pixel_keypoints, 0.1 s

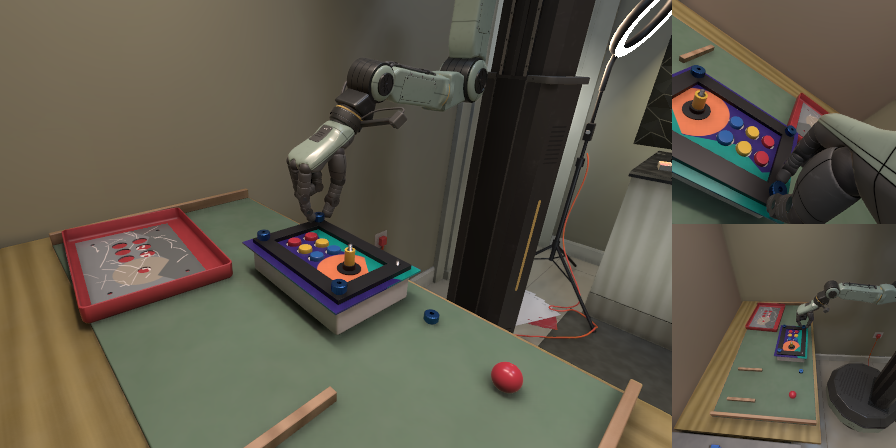R -33 -25 711, -2 91 41, -84 21 -51, 7, tips 20 38 149, 21 73 150, 8 54 76, -14 51 67. Base. Camera 1166, 3 -91 -41

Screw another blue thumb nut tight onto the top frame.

R482386500487478495477480505t502510498i501491497m500500501r500500500 B500500500
